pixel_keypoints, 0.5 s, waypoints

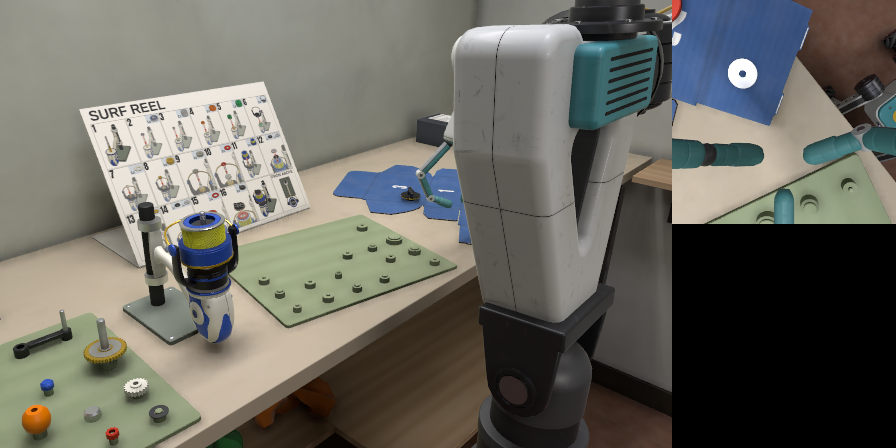R 232 -13 1114, -1 92 39, -40 36 -84, 34, tips 0 -24 167, 20 11 167, -20 12 167. Camera 486, 1 -92 -39

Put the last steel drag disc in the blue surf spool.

R654411557652490555644505555t500500500i500500500m501500500
